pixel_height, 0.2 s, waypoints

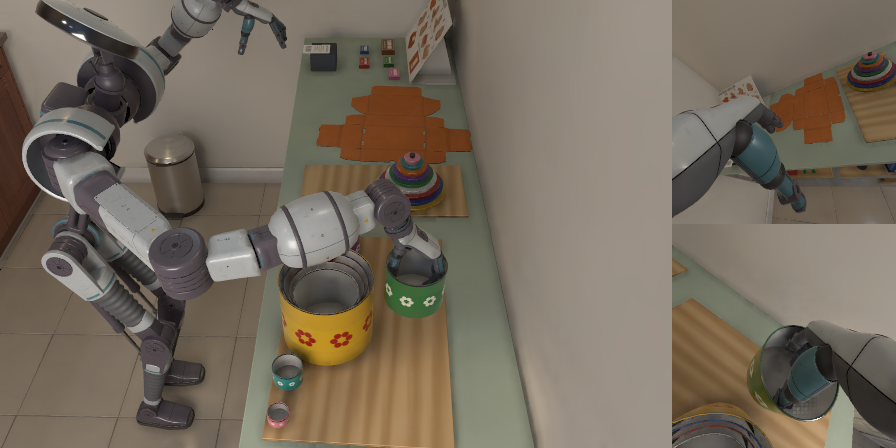R 148 1137 1106, -24 97 0, 97 24 2, 78, tips 16 20 156, 30 131 153, 5 104 159. L -269 1003 2047, 0 100 0, -95 0 -33, 119, tips 21 14 152, 30 -130 154, 6 -130 154. Base. Camera 1373, -1 66 75, 100 2 0

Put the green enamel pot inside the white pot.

R408260280500499500541t513429475i500500500m497553483 L261045370500501500500 B500500500
